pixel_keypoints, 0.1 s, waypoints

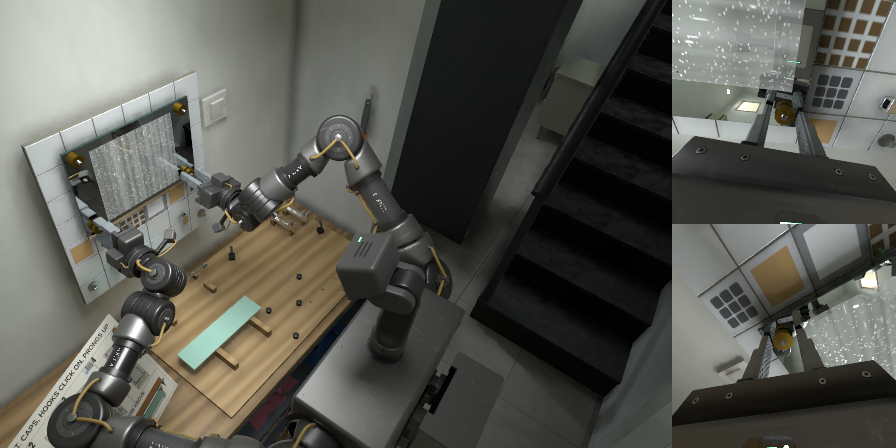R -375 -127 1286, -81 -48 34, -52 31 -80, 35. L -530 14 1117, -80 -48 35, -19 76 62, 35. Base. Camera 1315, 12 -70 -70

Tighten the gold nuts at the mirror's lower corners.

R389457499361423493351427506 L301548500266516494265499505 B500500500
